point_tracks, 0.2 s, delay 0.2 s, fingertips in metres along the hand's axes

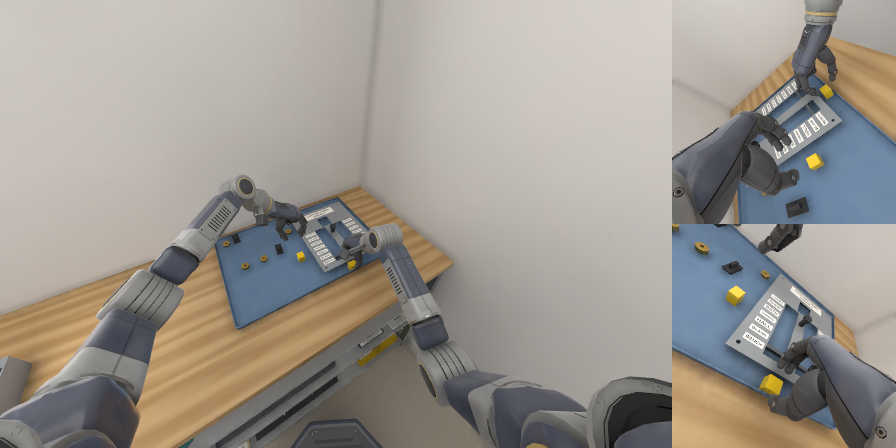R 58 123 776, 0 73 68, -47 -60 65, 39, tips 15 20 124, 24 73 125, 6 73 125, -10 40 66, -21 39 60. L -144 35 744, 0 73 68, -88 32 -34, 35, tips 15 -22 125, 24 -72 126, 6 -72 125, -10 -40 66, -21 -39 60. Base. Head -3 43. Camera 673, 0 -73 -68
0: (353.8, 234.2, 0.695)
1: (356.3, 264.5, 0.757)
2: (347.6, 252.6, 0.795)
3 thumb: (0.015, 0.020, 0.124)
4 index: (0.024, 0.073, 0.125)
5 middle: (0.006, 0.073, 0.125)
6 ring: (-0.010, 0.040, 0.066)
7 little: (-0.021, 0.039, 0.060)
10: (286.3, 205.4, 0.662)
11: (283.9, 236.5, 0.735)
12: (299.5, 230.9, 0.754)
13 thumb: (0.015, -0.022, 0.125)
14 index: (0.024, -0.072, 0.126)
15 middle: (0.006, -0.072, 0.125)
16 ring: (-0.010, -0.040, 0.066)
17 little: (-0.021, -0.039, 0.060)
base: (0.000, 0.000, 0.000)
head: (-0.051, 0.749)

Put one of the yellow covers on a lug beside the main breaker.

0: (353.9, 238.5, 0.708)
1: (355.1, 266.1, 0.776)
2: (349.0, 257.6, 0.804)
3 thumb: (0.016, 0.037, 0.121)
4 index: (0.023, 0.064, 0.124)
5 middle: (0.006, 0.065, 0.123)
6 ring: (-0.010, 0.040, 0.065)
7 little: (-0.021, 0.040, 0.058)
10: (286.2, 205.4, 0.662)
11: (283.9, 236.5, 0.735)
12: (299.4, 230.9, 0.754)
14 index: (0.023, -0.072, 0.126)
16 ring: (-0.010, -0.040, 0.067)
17 little: (-0.020, -0.039, 0.060)
